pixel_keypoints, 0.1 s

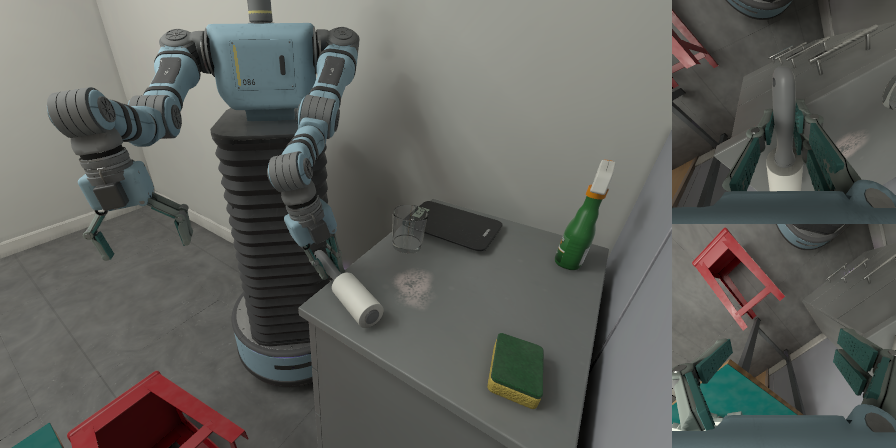R -325 43 581, 13 86 49, 96 -23 15, 120. L -15 90 702, 28 78 56, 85 -47 24, 22. Camera 458, -1 -86 -50

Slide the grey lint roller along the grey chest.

R283441500 L466495506487556507479563513
